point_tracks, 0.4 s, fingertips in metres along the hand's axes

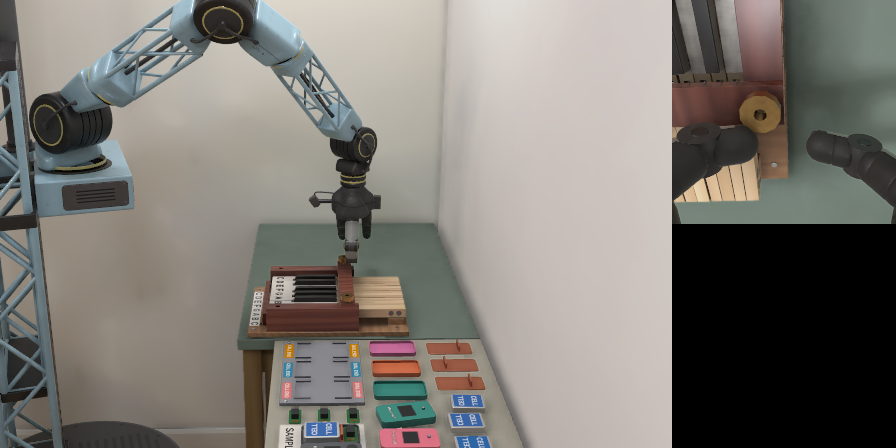R 40 76 2078, 0 95 32, 6 -32 95, 32, tips 0 -30 158, 30 122 160, 0 26 160, -30 125 157. Camera 833, 0 -95 -32
0: (352.0, 207.0, 2.040)
1: (351.1, 258.9, 2.054)
2: (352.1, 251.2, 2.103)
3 thumb: (0.000, -0.030, 0.158)
4 index: (0.030, 0.122, 0.160)
5 middle: (0.000, 0.026, 0.160)
6 ring: (-0.030, 0.125, 0.157)

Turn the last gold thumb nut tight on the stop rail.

0: (337.9, 207.1, 2.041)
1: (337.8, 258.1, 2.061)
2: (337.8, 251.9, 2.100)
3 thumb: (0.000, -0.028, 0.158)
4 index: (0.030, 0.126, 0.155)
5 middle: (0.000, 0.027, 0.160)
6 ring: (-0.030, 0.124, 0.157)
